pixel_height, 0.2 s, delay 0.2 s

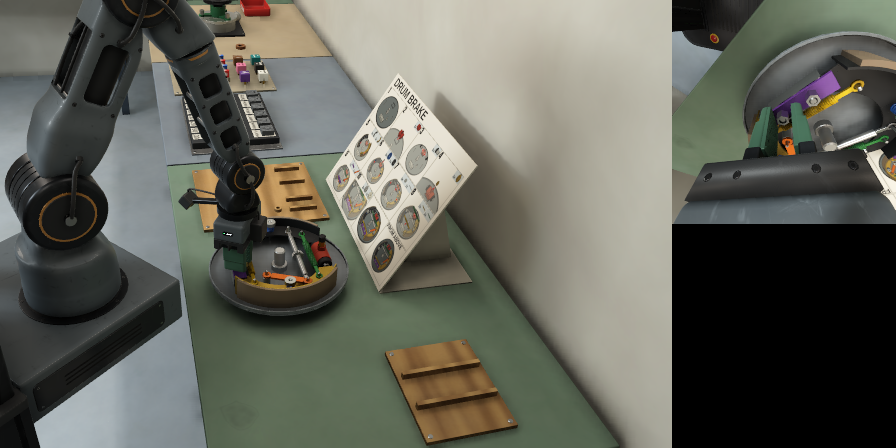R -126 736 961, -1 100 0, 22 0 97, 20. Base. Camera 807, 4 56 83, 100 -7 0

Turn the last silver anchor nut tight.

R237258071500498500480 B500500500
